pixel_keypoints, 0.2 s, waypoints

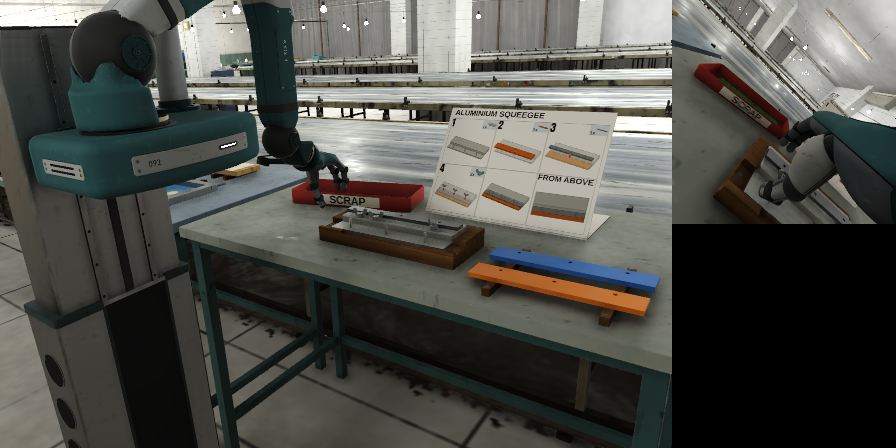R -12 -73 1250, 24 80 55, 54 -58 61, 60, tips 15 9 124, 21 84 126, 4 85 126. Base. Camera 460, -6 -94 -33

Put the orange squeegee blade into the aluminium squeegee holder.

R477393467480476467501445471t500500500i500501500m500500500 B500500500
